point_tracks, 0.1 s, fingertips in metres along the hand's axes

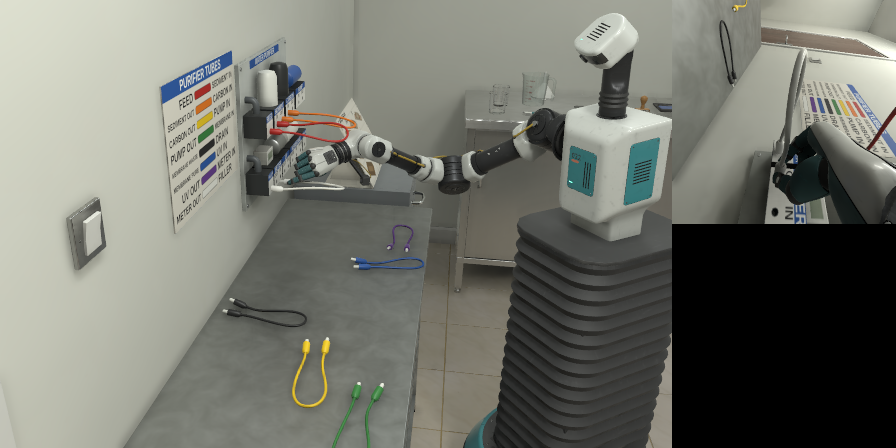R -119 -118 1853, -88 41 23, -18 14 -97, 1, tips 15 37 123, 16 60 125, 6 45 63, -10 43 56, -22 42 51. Base. Camera 1668, 0 -92 -40
0: (330.2, 161.0, 1.826)
1: (292.6, 179.6, 1.863)
2: (290.8, 180.2, 1.843)
3 thumb: (0.015, 0.037, 0.123)
4 index: (0.016, 0.060, 0.125)
5 middle: (0.006, 0.045, 0.063)
6 ring: (-0.010, 0.043, 0.056)
7 little: (-0.022, 0.042, 0.051)
base: (0.000, 0.000, 0.000)

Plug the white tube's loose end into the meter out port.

0: (327.6, 160.5, 1.827)
1: (290.1, 179.2, 1.864)
2: (288.3, 179.8, 1.844)
3 thumb: (0.020, 0.073, 0.104)
4 index: (0.023, 0.024, 0.105)
6 ring: (-0.011, 0.043, 0.056)
